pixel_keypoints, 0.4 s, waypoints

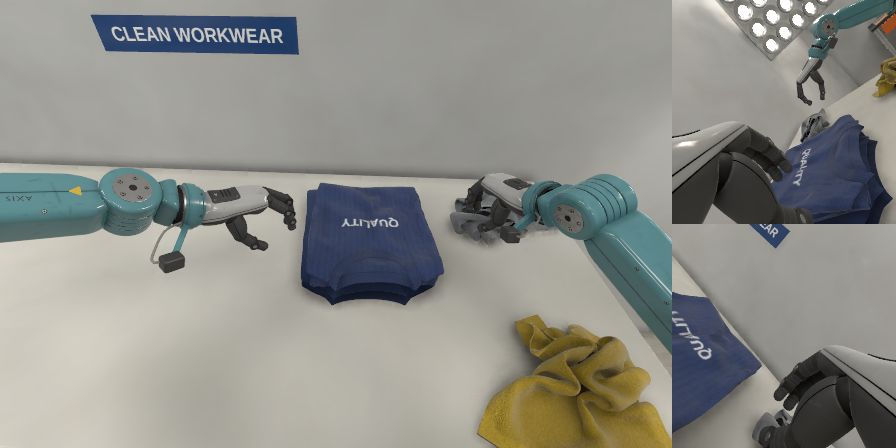R 276 -16 624, -6 48 87, -19 -87 46, 31, tips 15 24 124, 21 70 125, 4 70 126. L -105 16 556, 37 52 77, -77 64 -7, 43, tips 15 -17 125, 21 -76 126, 4 -76 125. Base. Head 0 41. Camera 1351, 0 -75 -66

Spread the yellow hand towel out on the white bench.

R673431500646505498634468502t500500500i500499500m500500500 L413425453453492479471443473t500500500i500500500m500500500 B500500500
